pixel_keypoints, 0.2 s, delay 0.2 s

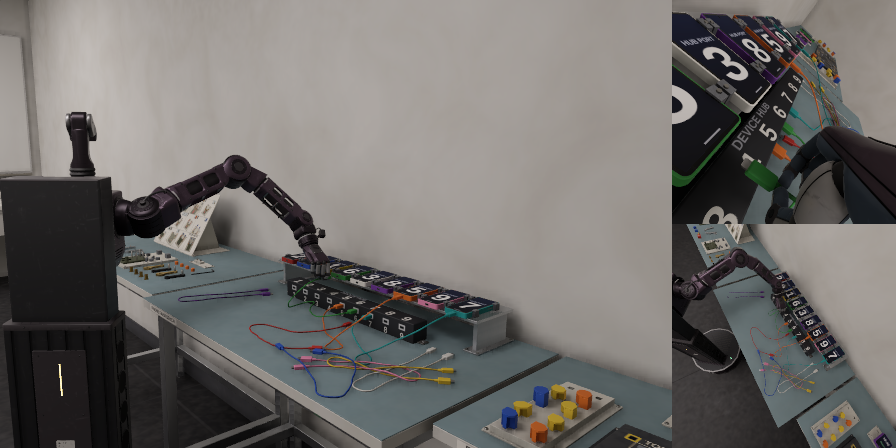R -46 179 1772, 1 99 17, 57 14 -81, 0, tips 15 31 90, 16 43 91, 6 38 53, -8 35 47, -18 35 42. Base. Camera 569, 1 -99 -17

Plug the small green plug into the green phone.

R487528504486583504489585505t502515491i503487491m500500500r500500500l500500500 B500500500
